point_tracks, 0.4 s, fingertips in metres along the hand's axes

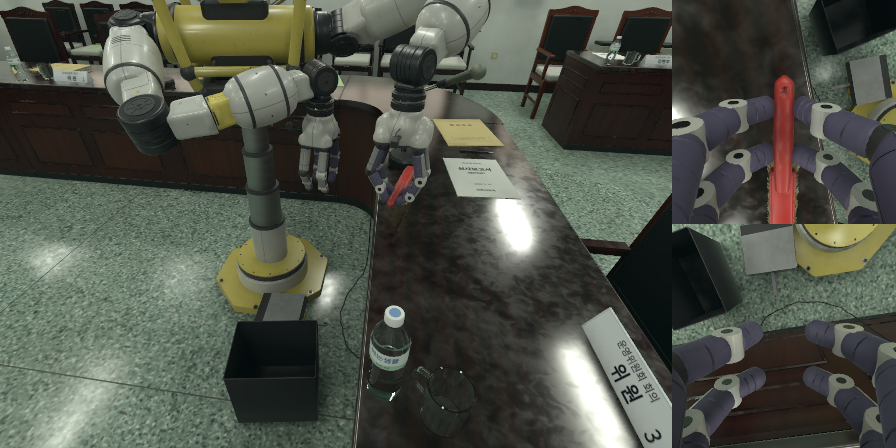R -54 -149 1194, -2 79 61, 28 -58 77, 45, tips 29 -35 235, 29 36 235, -29 35 235, -29 -35 234. L 170 -89 995, -3 85 52, -92 -23 31, 16, tips 30 20 234, 29 -21 234, -29 -21 234, -29 20 234. Camera 1359, 1 -81 -59
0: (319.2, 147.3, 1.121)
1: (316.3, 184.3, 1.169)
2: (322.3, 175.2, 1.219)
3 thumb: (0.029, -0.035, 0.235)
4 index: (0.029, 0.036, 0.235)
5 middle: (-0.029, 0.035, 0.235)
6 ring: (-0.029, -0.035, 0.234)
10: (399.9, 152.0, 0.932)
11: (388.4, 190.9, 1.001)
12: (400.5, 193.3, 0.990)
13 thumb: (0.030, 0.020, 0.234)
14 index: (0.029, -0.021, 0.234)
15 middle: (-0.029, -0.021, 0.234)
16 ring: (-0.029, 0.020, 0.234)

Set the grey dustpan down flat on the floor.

0: (300.5, 172.3, 1.145)
1: (300.7, 207.5, 1.195)
2: (306.8, 196.9, 1.245)
3 thumb: (0.029, -0.036, 0.235)
4 index: (0.029, 0.036, 0.234)
5 middle: (-0.029, 0.036, 0.235)
6 ring: (-0.029, -0.036, 0.234)
10: (400.5, 143.7, 0.918)
11: (391.4, 184.1, 0.985)
12: (398.6, 185.5, 0.978)
13 thumb: (0.029, 0.001, 0.226)
14 index: (0.029, 0.007, 0.222)
15 middle: (-0.029, 0.004, 0.224)
16 ring: (-0.029, -0.006, 0.222)
